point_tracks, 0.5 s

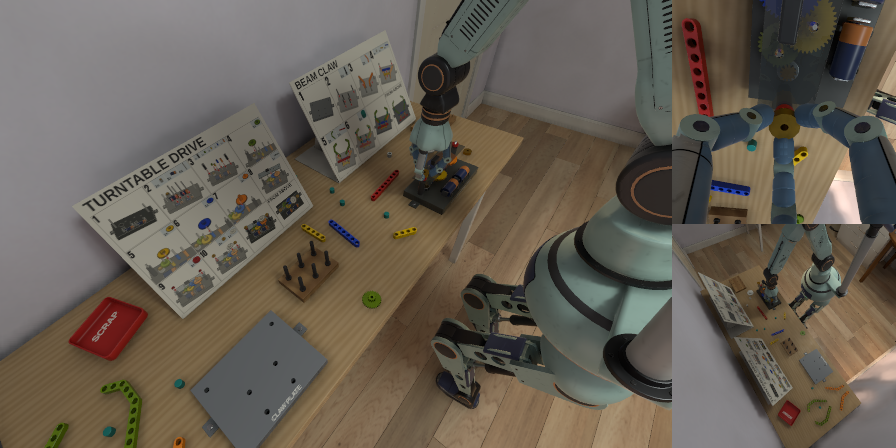R 225 -133 799, 7 65 76, 48 65 -59, 20, tips 0 -18 146, 16 10 147, -15 9 146. Base. Camera 1355, -6 -65 -76
0: (431.3, 129.2, 0.708)
1: (418.5, 166.2, 0.811)
2: (428.6, 174.8, 0.787)
3: (0.000, -0.018, 0.146)
4: (0.016, 0.010, 0.147)
5: (-0.015, 0.009, 0.146)
base: (0.000, 0.000, 0.000)

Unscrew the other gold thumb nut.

0: (431.3, 129.2, 0.708)
1: (418.1, 165.5, 0.812)
2: (429.0, 175.4, 0.786)
3: (0.000, -0.021, 0.146)
4: (0.018, 0.012, 0.147)
5: (-0.019, 0.010, 0.147)
